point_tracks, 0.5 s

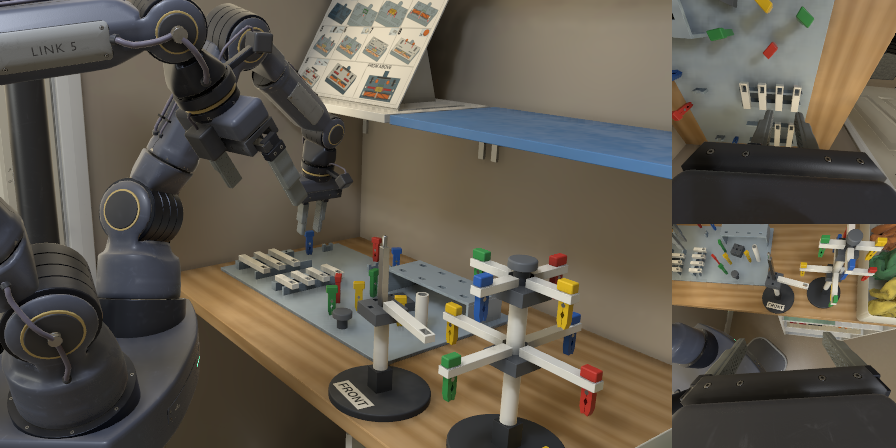R -89 -48 860, 37 70 62, 72 21 -66, 110. L -57 6 1536, -14 89 43, -82 14 -56, 30. Base. Camera 597, 2 -96 -28
0: (214.2, 104.0, 0.786)
1: (227.8, 174.6, 0.903)
2: (298.1, 192.8, 0.817)
10: (315.6, 174.8, 1.484)
11: (298.7, 227.7, 1.522)
12: (318.2, 224.3, 1.550)
base: (0.000, 0.000, 0.000)

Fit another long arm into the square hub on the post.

0: (214.1, 103.9, 0.786)
1: (227.7, 174.7, 0.903)
2: (298.0, 192.8, 0.817)
10: (281.8, 186.1, 1.609)
11: (267.0, 234.7, 1.648)
12: (285.4, 231.2, 1.676)
